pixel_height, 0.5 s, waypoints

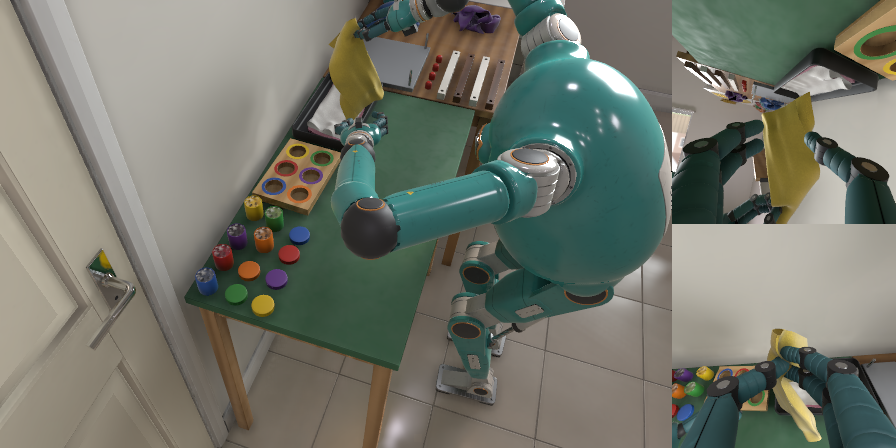R 60 687 1173, -81 53 24, 32 7 94, 0, tips 0 -3 140, 12 4 143, -12 4 146. L 73 846 1048, 9 35 93, -99 15 4, 44, tips 0 31 145, 12 -30 147, -12 -30 146. Base. Camera 1009, 1 76 65, 100 -1 0

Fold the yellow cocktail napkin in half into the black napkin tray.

R360033325500493499500t500519487i500486492m500477487 L352129151509534501499t500501500i500500500m500500500 B500500500
